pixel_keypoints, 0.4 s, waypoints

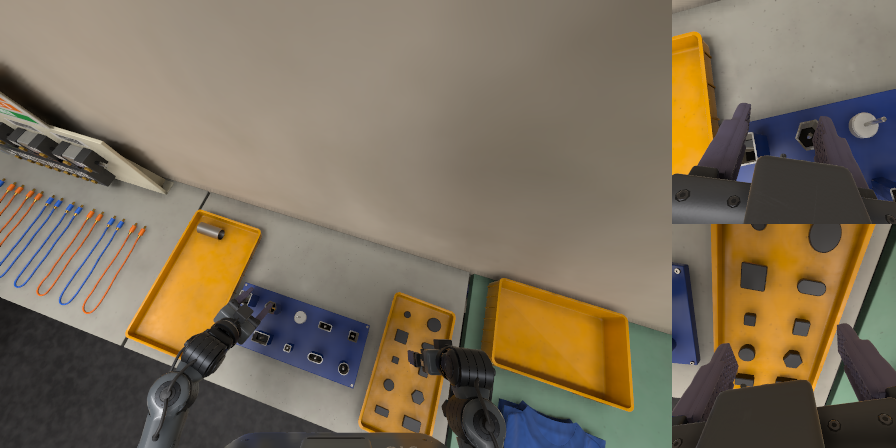R 249 349 689, 0 36 93, 100 0 0, 94. L -223 218 746, 26 -28 92, 76 65 -2, 60. Base. Head 0 69. Camera 941, 0 -36 -93

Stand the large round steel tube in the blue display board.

R611705500 L377593535408591542394552536 B500500500
